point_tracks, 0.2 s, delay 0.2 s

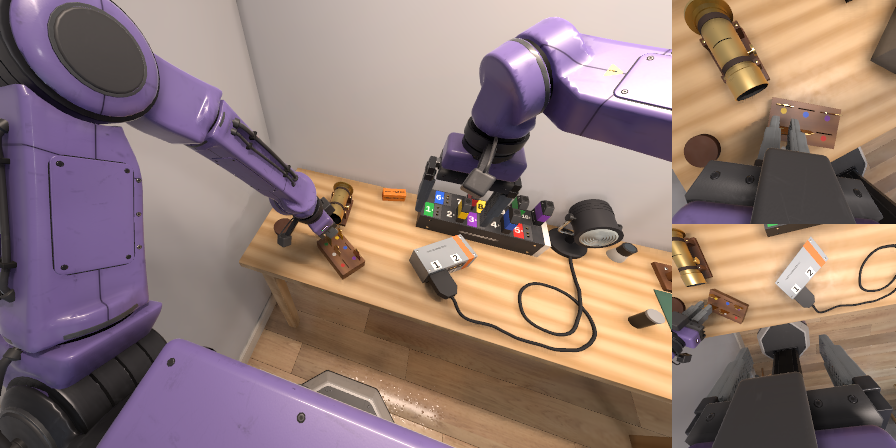R 194 -25 427, 0 60 80, 95 25 -19, 94. L -17 16 690, 33 36 87, 57 66 -49, 14. Camera 651, 0 -60 -80
0: (485.2, 147.7, 0.331)
1: (416.9, 199.8, 0.438)
2: (487.7, 216.2, 0.416)
10: (310.1, 211.1, 0.585)
11: (332.3, 233.2, 0.681)
12: (325.3, 224.8, 0.698)

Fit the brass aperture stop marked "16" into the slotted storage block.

0: (485.4, 147.7, 0.331)
1: (417.0, 199.8, 0.437)
2: (487.8, 216.2, 0.416)
10: (310.5, 212.3, 0.588)
11: (331.1, 232.4, 0.687)
12: (326.9, 227.4, 0.697)
